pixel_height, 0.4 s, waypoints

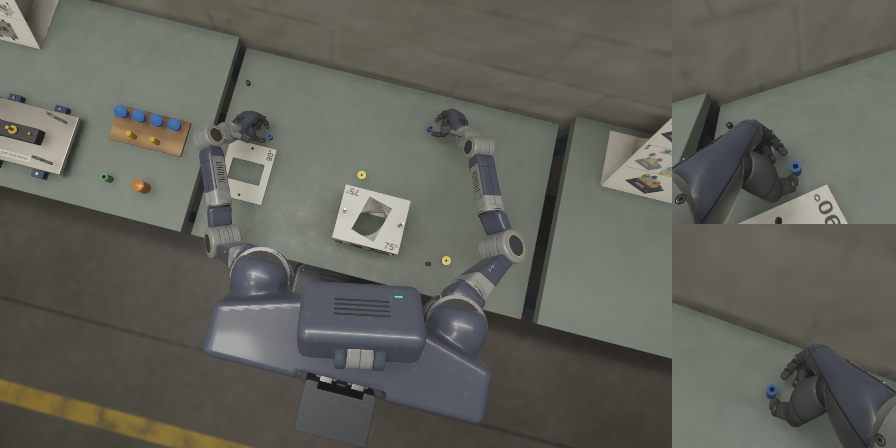R 349 1237 475, -41 91 10, 25 0 97, 19, tips 15 23 124, 15 71 125, 6 44 74, -10 40 66, -22 39 60. L -238 1237 452, 41 91 -11, -25 0 -97, 19, tips 15 -23 124, 15 -70 125, 6 -44 74, -10 -40 67, -21 -39 60. Base. Camera 1278, 0 99 11, 100 0 0

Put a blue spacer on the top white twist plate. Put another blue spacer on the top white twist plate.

R431127017500500500501t500500500i500500500m500500499r500500500l500500500 L268135017501500500499t500500500i500500500m500500500r500500500l500500500 B500500500
